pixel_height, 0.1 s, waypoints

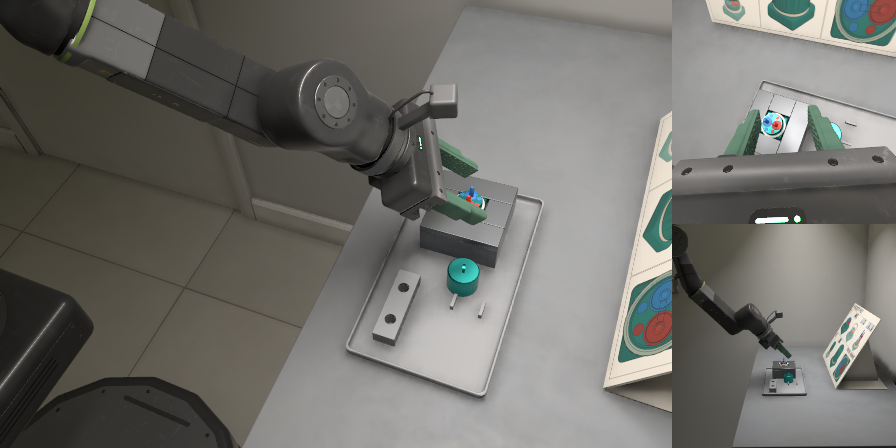R 92 561 468, 68 72 11, 3 12 -99, 52. Camera 671, -8 79 61, 100 10 0

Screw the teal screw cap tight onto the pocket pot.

R467199108505531510500
